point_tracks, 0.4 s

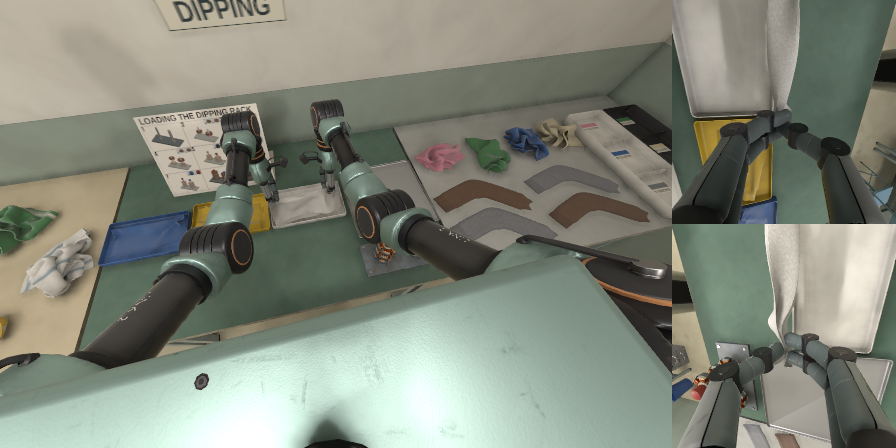R -25 -117 745, -1 69 72, -24 -70 67, 0, tips 0 -8 143, 12 8 145, -12 10 146. L -203 -81 723, 12 67 73, 21 71 -68, 0, tips 0 0 142, 12 0 144, -12 -7 148. Base. Camera 769, 0 -48 -88
0: (326.8, 154.8, 0.659)
1: (328.2, 189.5, 0.739)
2: (326.9, 185.9, 0.752)
3: (0.000, -0.008, 0.143)
4: (0.012, 0.008, 0.145)
5: (-0.012, 0.010, 0.146)
10: (258.0, 166.1, 0.634)
11: (272.1, 199.8, 0.716)
12: (272.0, 195.9, 0.729)
13: (0.000, 0.000, 0.142)
14: (0.012, 0.000, 0.144)
15: (-0.012, -0.007, 0.148)
base: (0.000, 0.000, 0.000)

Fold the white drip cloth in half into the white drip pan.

0: (327.3, 159.2, 0.675)
1: (328.2, 191.6, 0.759)
2: (326.9, 187.8, 0.772)
3: (0.000, -0.001, 0.140)
4: (0.012, 0.002, 0.142)
5: (-0.012, 0.003, 0.143)
10: (259.8, 168.2, 0.645)
11: (273.3, 200.2, 0.730)
12: (273.1, 196.1, 0.743)
13: (0.000, -0.006, 0.139)
14: (0.012, 0.003, 0.142)
15: (-0.012, 0.005, 0.142)
